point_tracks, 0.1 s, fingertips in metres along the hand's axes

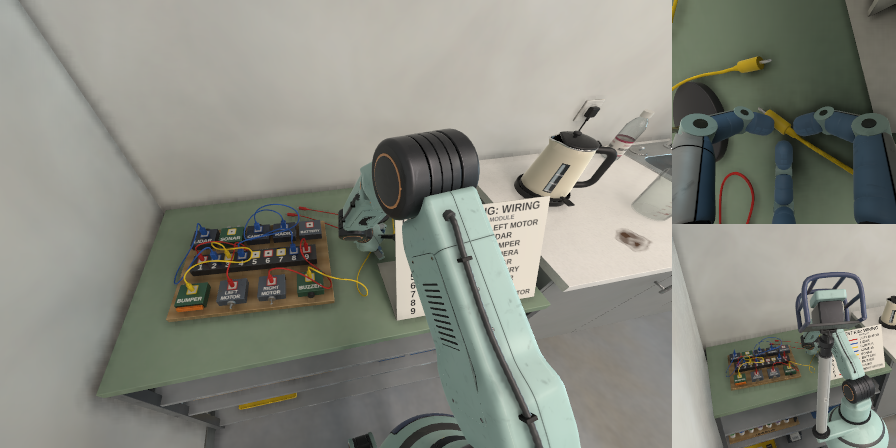R 139 67 885, 39 26 88, -56 83 0, 22, tips 0 -19 133, 16 9 132, -17 9 133. Base. Camera 1554, 0 -68 -73
0: (365.7, 234.7, 0.779)
1: (379.0, 237.4, 0.885)
2: (372.2, 247.5, 0.885)
3 thumb: (0.000, -0.019, 0.133)
4 index: (0.016, 0.009, 0.132)
5 middle: (-0.017, 0.009, 0.133)
base: (0.000, 0.000, 0.000)

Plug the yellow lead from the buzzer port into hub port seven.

0: (365.5, 236.3, 0.784)
1: (378.8, 238.6, 0.890)
2: (372.0, 248.8, 0.890)
4 index: (0.017, 0.009, 0.132)
